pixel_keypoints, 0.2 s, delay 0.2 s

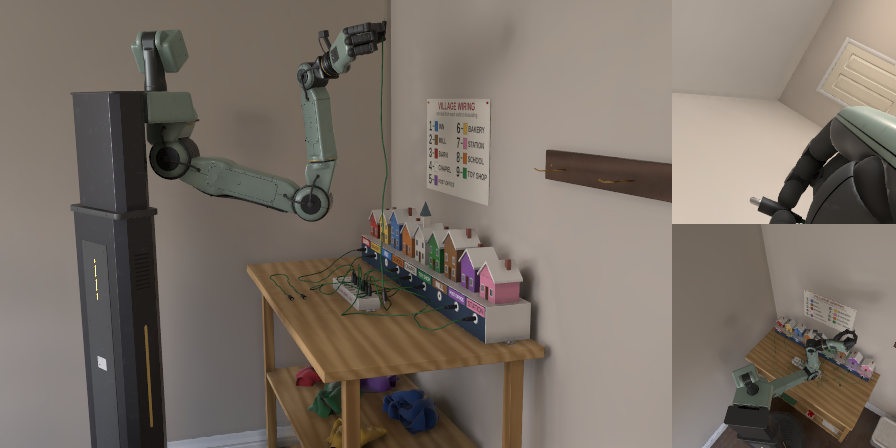R 124 -479 1845, 95 -25 -20, -22 -3 -98, 0, tips 23 42 128, 25 66 131, 8 54 76, -13 52 67. Base. Camera 613, -2 -99 -17

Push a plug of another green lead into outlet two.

R503244509550241504548235505t502514493i503487492m500500500r500500500 B500500500
